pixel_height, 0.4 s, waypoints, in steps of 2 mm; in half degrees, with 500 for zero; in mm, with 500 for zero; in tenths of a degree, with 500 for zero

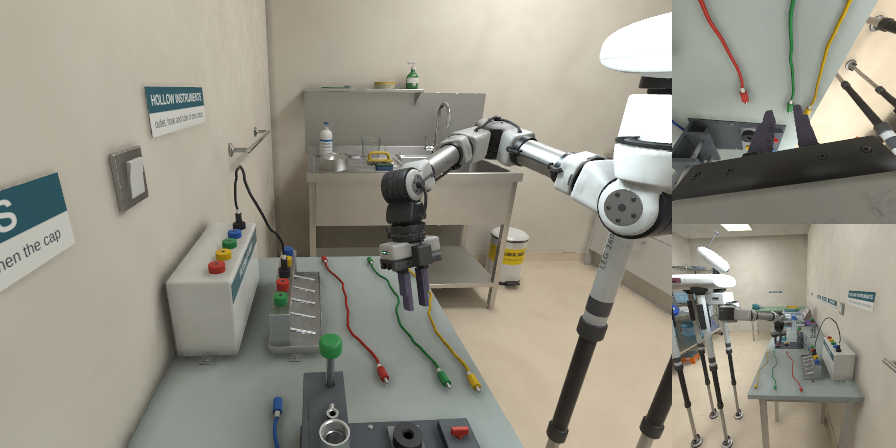R 159 383 611, 14 95 -27, 89 0 46, 26. Base. Camera 1325, 0 35 94, 100 -1 0

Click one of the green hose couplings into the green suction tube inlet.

R443349442469538490500 B500500500
